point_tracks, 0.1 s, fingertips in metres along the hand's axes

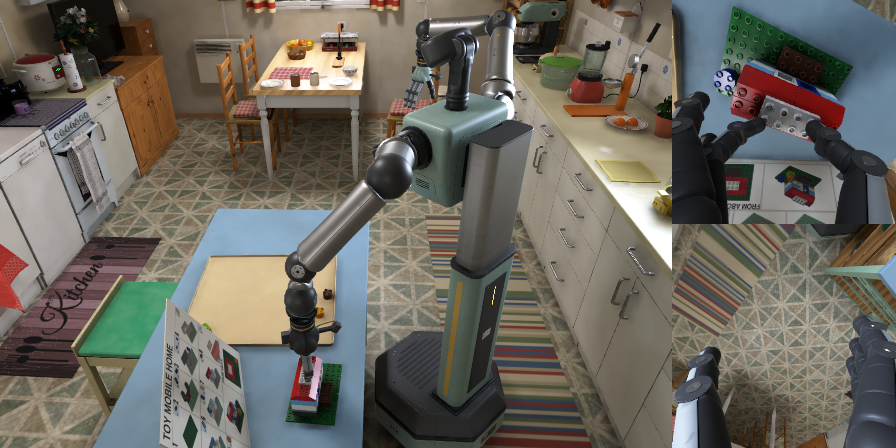R 364 -528 2048, 3 83 56, -76 38 -53, 126, tips 0 -75 145, 23 74 147, 0 74 147, -23 74 147. L -78 366 1238, 1 83 55, 22 54 -81, 40, tips 0 31 145, 23 -78 145, 0 -26 146, -23 -78 145. Base. Camera 1112, -3 -83 -56
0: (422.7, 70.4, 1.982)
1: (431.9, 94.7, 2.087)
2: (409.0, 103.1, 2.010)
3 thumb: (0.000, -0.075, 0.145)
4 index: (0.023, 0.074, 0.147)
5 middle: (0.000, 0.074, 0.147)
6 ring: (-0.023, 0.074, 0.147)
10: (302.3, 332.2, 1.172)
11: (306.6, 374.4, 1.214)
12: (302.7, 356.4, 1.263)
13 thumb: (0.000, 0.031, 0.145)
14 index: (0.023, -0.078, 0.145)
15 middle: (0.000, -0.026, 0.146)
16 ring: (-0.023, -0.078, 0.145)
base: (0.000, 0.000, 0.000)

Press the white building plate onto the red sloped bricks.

0: (422.7, 70.4, 1.981)
1: (431.9, 94.7, 2.086)
2: (409.0, 103.1, 2.010)
10: (302.3, 332.5, 1.173)
11: (306.2, 372.3, 1.221)
12: (303.3, 358.8, 1.257)
13 thumb: (0.000, 0.026, 0.144)
14 index: (0.023, -0.079, 0.145)
15 middle: (0.000, -0.019, 0.144)
